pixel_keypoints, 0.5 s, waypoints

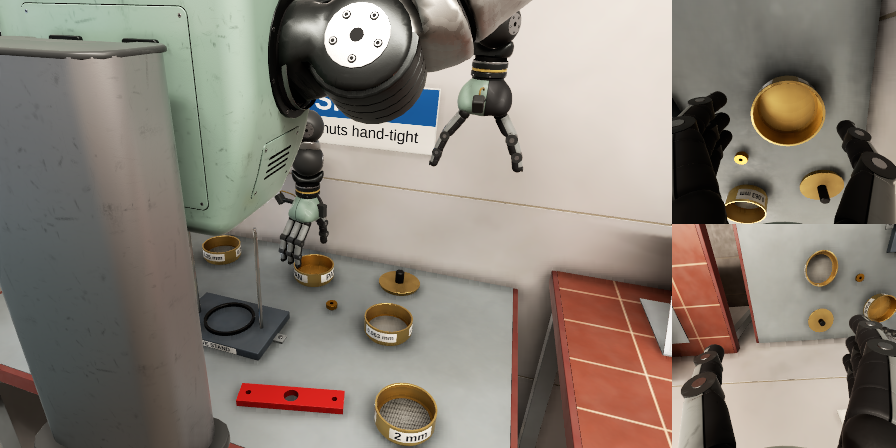R 262 -122 862, -2 90 43, -94 -16 29, 126, tips 0 -75 145, 23 74 147, 0 74 147, -23 74 147. L -72 60 1171, -2 90 44, 58 -34 74, 115, tips 0 67 145, 23 -66 146, 0 -66 146, -23 -66 146. Base. Camera 650, 1 -90 -43

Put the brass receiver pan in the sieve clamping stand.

R647304500 L477492511491540508461570514t500497500i500502500m500502500r500502500 B500500500
